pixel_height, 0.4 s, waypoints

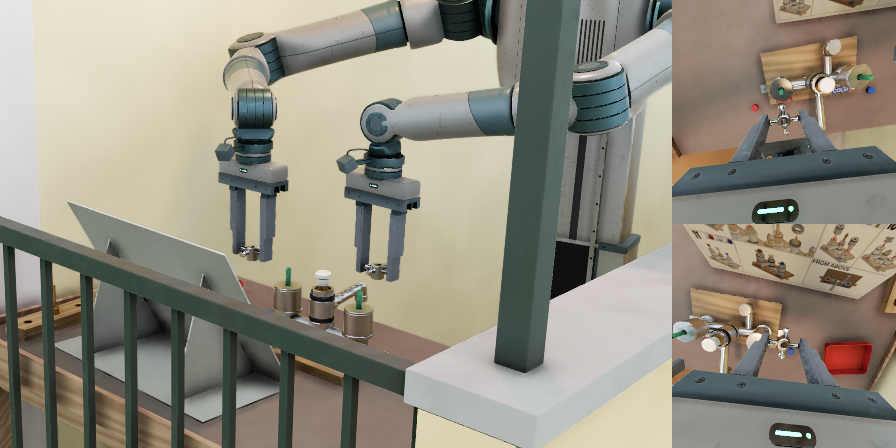R -129 539 1759, 1 100 0, -77 1 64, 56. L 95 537 1672, 0 100 0, -75 0 66, 56. Base. Camera 701, 1 26 96, 100 -4 0

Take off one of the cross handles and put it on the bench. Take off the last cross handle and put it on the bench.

R215292073500500501487 L389316066500500499487 B500500500
